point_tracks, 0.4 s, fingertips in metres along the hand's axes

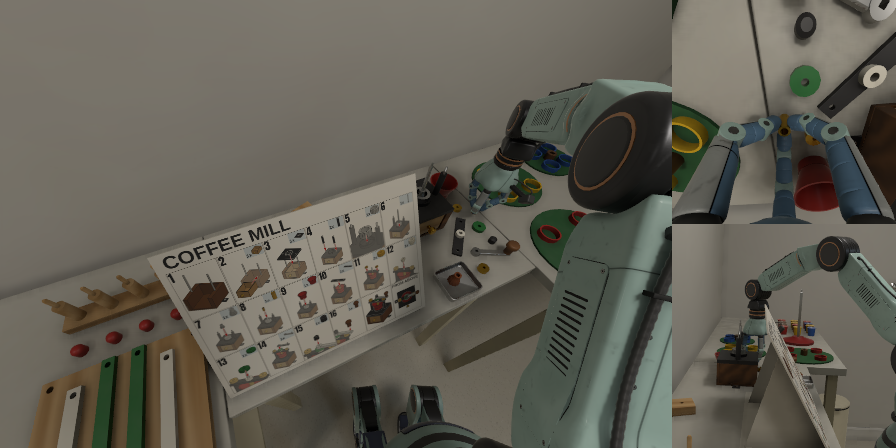R 395 -50 706, -1 62 79, -98 -16 11, 8, tips 0 -12 146, 12 6 146, -10 6 146. Camera 557, 0 -61 -79
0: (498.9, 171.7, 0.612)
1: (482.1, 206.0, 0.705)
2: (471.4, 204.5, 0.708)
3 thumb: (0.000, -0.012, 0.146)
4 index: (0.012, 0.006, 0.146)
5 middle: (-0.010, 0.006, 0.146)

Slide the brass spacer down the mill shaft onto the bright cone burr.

0: (503.7, 160.4, 0.585)
1: (483.9, 197.4, 0.679)
2: (476.1, 196.3, 0.681)
3 thumb: (0.000, -0.004, 0.142)
4 index: (0.001, 0.000, 0.140)
5 middle: (-0.001, 0.001, 0.141)
